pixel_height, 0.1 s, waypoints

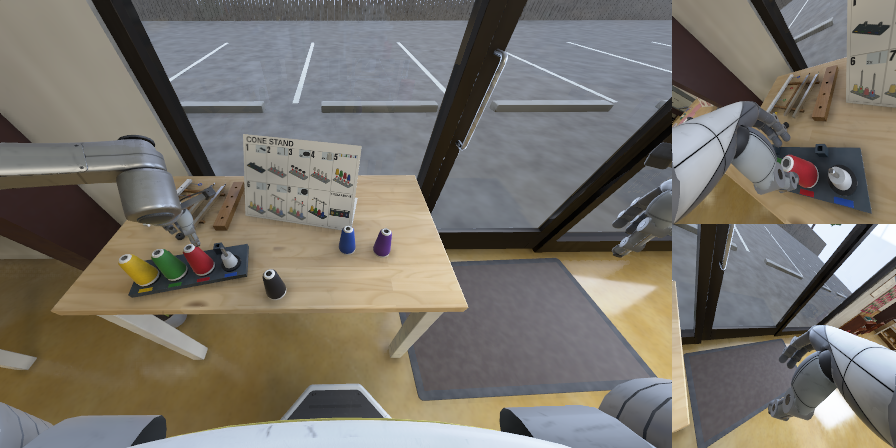R 492 297 240, 0 100 -1, 76 0 65, 60, tips 12 12 134, 26 89 136, 7 89 135, -11 43 71. L -382 458 375, -1 100 0, 71 1 -70, 50, tips 13 -18 134, 26 -83 135, 7 -84 136, -11 -44 71. Base. Camera 640, 0 74 67, 100 0 0

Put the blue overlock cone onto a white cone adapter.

R625235343501498500500t500501500i500500500m500500500r500500500 L212230182500495500499t500500500i500500500r500500499 B499500500
